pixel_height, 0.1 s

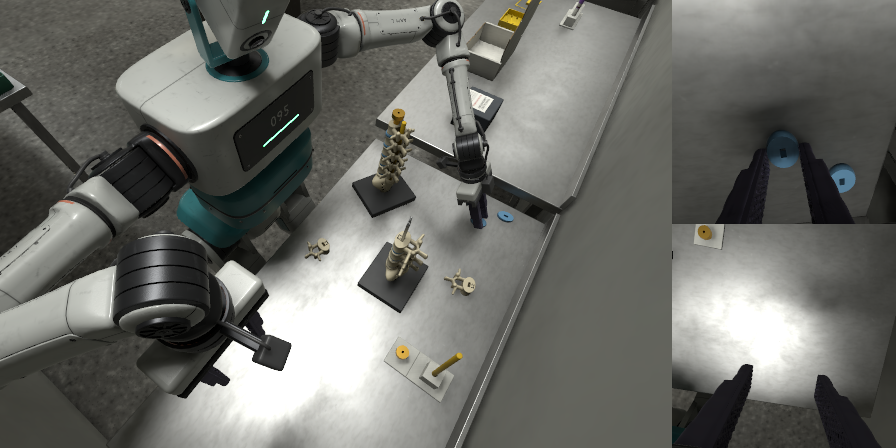R -122 508 96, 0 100 0, -56 0 -83, 62. L 439 854 532, 40 88 -25, 53 0 85, 31. Base. Camera 873, 2 86 51, 100 -2 0

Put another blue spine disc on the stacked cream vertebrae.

L483213046500497501494 B500500500
